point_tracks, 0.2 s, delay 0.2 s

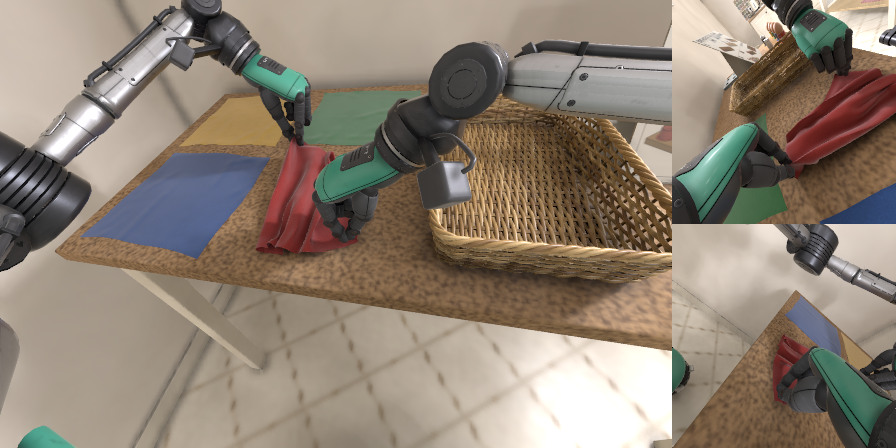R 17 15 369, 8 66 75, -97 -11 20, 0, tips 11 47 123, 16 53 126, 7 45 63, -10 43 56, -22 42 51. L -73 -160 503, 14 66 74, -97 -7 24, 0, tips 16 -40 126, 18 -54 126, 7 -45 63, -10 -43 56, -22 -42 51. Base. Head 22 28. Camera 1098, -14 -67 -73
0: (342.1, 160.3, 0.280)
1: (354.5, 234.5, 0.367)
2: (340.1, 232.8, 0.371)
3: (0.011, 0.047, 0.123)
4: (0.016, 0.053, 0.126)
5: (0.007, 0.045, 0.063)
6: (-0.010, 0.043, 0.056)
7: (-0.022, 0.042, 0.051)
10: (276.4, 66.2, 0.415)
11: (290.5, 136.7, 0.505)
12: (300.5, 136.6, 0.501)
13: (0.016, -0.040, 0.126)
14: (0.018, -0.054, 0.126)
15: (0.007, -0.045, 0.063)
16: (-0.010, -0.043, 0.056)
17: (-0.022, -0.042, 0.051)
base: (0.000, 0.000, 0.000)
head: (0.386, 0.488)

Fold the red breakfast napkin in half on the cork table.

0: (358.0, 168.8, 0.274)
1: (367.6, 242.7, 0.361)
2: (352.8, 240.9, 0.365)
3: (0.020, 0.078, 0.105)
4: (0.024, 0.020, 0.105)
6: (-0.010, 0.043, 0.055)
7: (-0.021, 0.042, 0.051)
10: (268.4, 61.2, 0.414)
11: (283.9, 132.7, 0.505)
12: (293.9, 132.6, 0.500)
13: (0.016, -0.058, 0.120)
14: (0.019, -0.038, 0.121)
